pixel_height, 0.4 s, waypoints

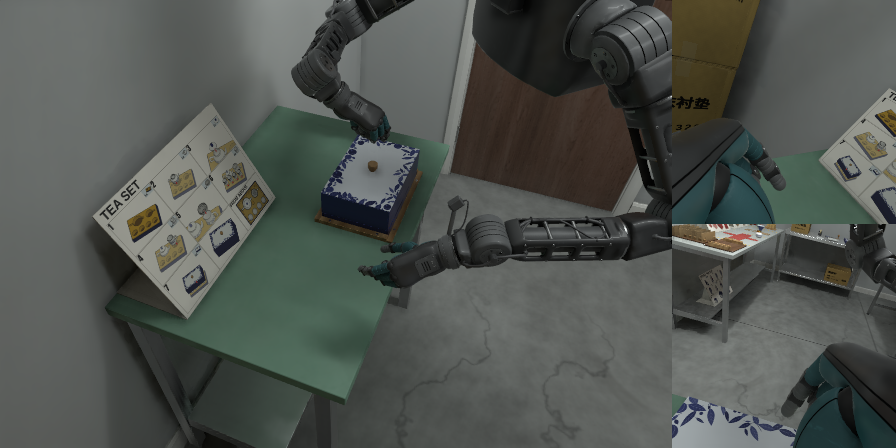R 81 747 1021, 16 93 32, 89 1 -46, 31, tips 15 15 124, 15 78 126, 7 44 74, -10 40 66. L 74 795 672, -62 55 56, 67 0 74, 35, tips 15 -12 124, 15 -81 125, 6 -43 74, -10 -40 66. Base. Camera 970, 0 72 70, 100 0 0

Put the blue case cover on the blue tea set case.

done
